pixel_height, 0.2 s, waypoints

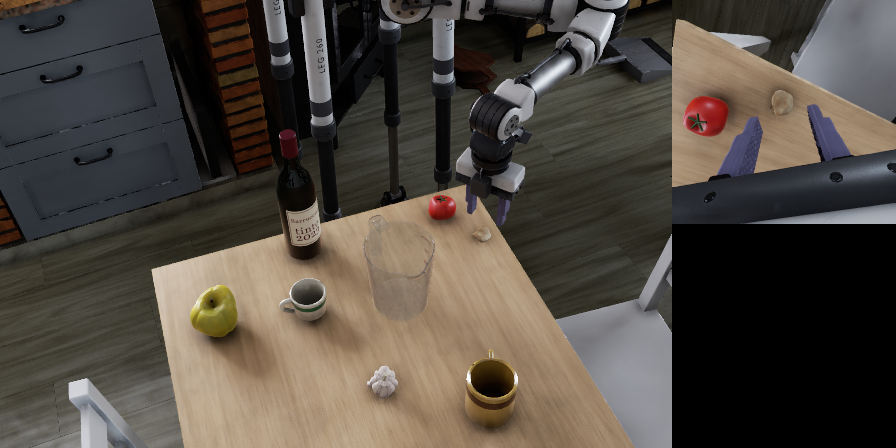R 199 1067 1031, 0 100 0, 83 0 -56, 49. Camera 1134, -5 72 69, 100 7 0

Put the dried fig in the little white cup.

R486214061499501499500
